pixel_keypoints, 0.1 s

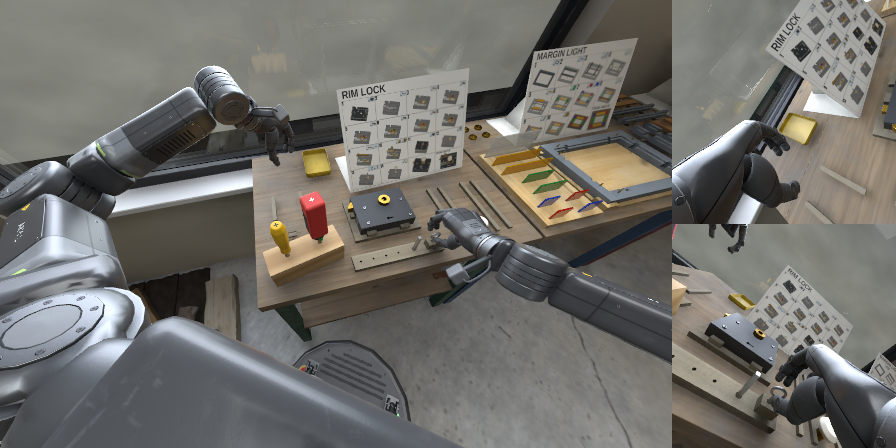R 253 24 566, -7 23 97, -22 -95 21, 20, tips 15 29 124, 24 64 126, 6 65 125, -10 40 66, -21 39 60. L -145 -189 611, 3 58 81, -35 77 -54, 46, tips 15 -17 124, 23 -77 125, 6 -77 126, -10 -40 66, -22 -39 59. Base. Head 21 51. Camera 557, -2 -58 -81

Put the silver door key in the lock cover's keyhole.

R629496499601522501597503498t500505500i500494499m500495500r500500500l500500499 L434330500439407496453383504t500500500i500500500m500500500r500500500l501500499 B500500500
